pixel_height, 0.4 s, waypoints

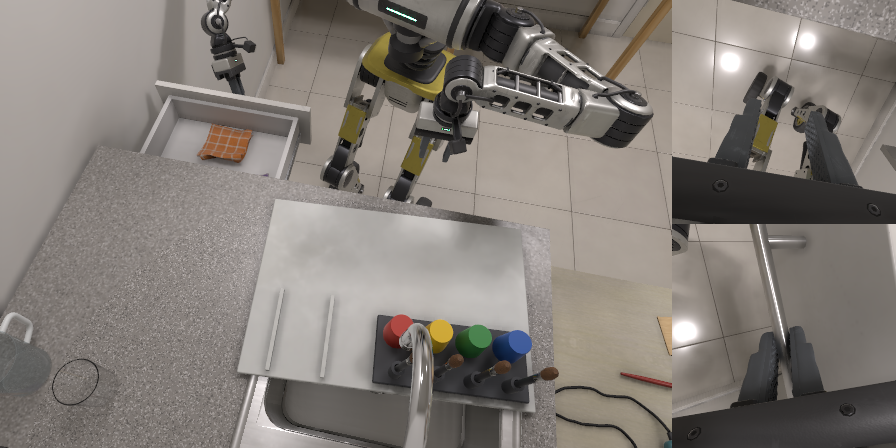R -242 954 888, 27 78 -56, -17 -54 -83, 12. L 231 744 558, 0 100 0, -98 0 20, 39. Base. Camera 1011, 3 89 46, 100 -3 0

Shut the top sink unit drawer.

R223143057478501505497 L433152267 B500500500
